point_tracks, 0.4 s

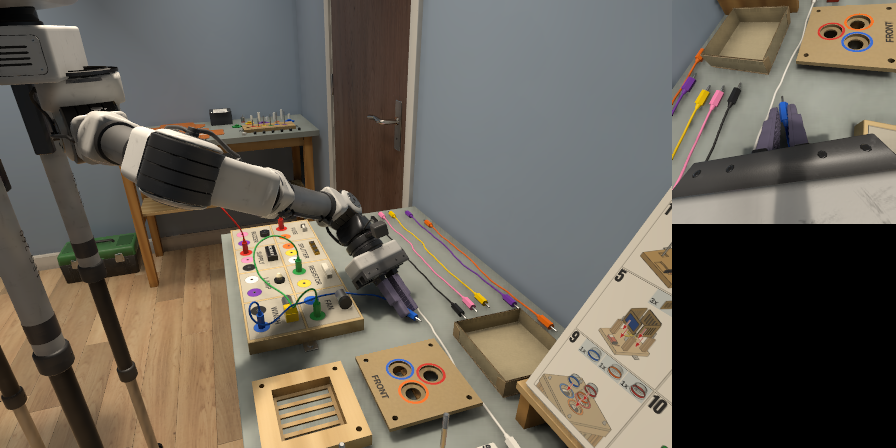R 128 152 764, 53 80 -29, -76 29 -59, 12. Base. Camera 1285, -3 -90 -43
0: (369.1, 252.6, 0.799)
1: (411.1, 303.1, 0.774)
2: (399.5, 310.2, 0.755)
base: (0.000, 0.000, 0.000)

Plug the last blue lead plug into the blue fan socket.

0: (366.0, 218.5, 0.754)
1: (404.5, 274.5, 0.742)
2: (397.5, 279.0, 0.729)
